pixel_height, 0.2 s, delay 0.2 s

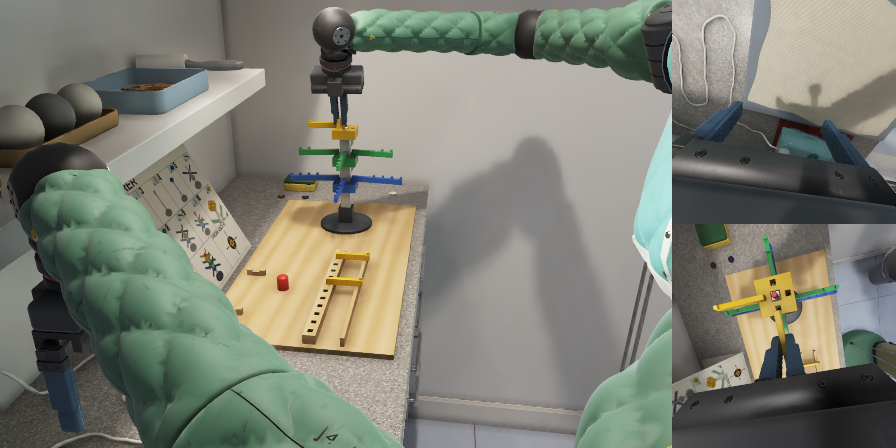R 3 338 1383, 5 96 27, 99 -1 -17, 7. L -251 398 523, 0 100 0, -14 0 -99, 110. Base. Camera 642, -1 40 92, 100 2 0

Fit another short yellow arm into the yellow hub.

R340118301500500500493 L101379244500500500500 B500500500
